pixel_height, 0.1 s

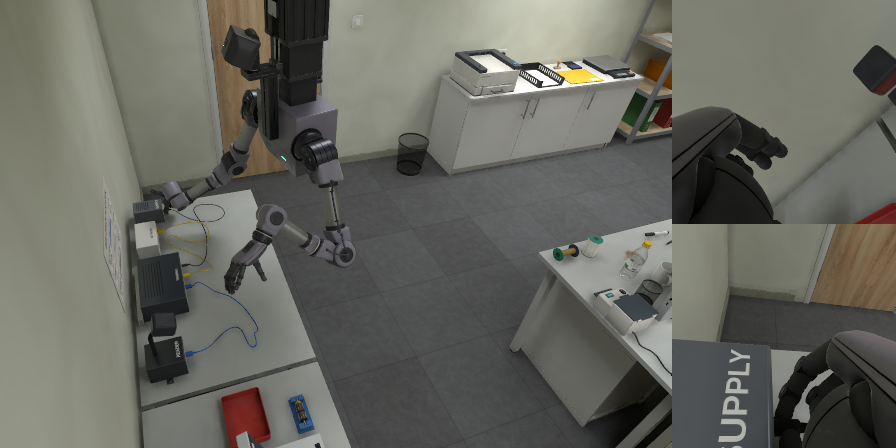R -742 1502 1798, -36 93 -12, 4 14 99, 0, tips 11 38 107, 22 55 110, 5 45 62, -12 43 55, -28 40 51. L -212 1108 997, 11 90 -41, 84 14 53, 96, tips 15 12 123, 26 -105 124, 5 -106 125, -16 -106 122, -40 -102 103. Base. Camera 1535, 4 65 76, 100 -6 0

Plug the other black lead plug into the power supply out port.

R166210033500500500500t508518489i499480485m500500500r500499501l500500500 L246282427t500500500
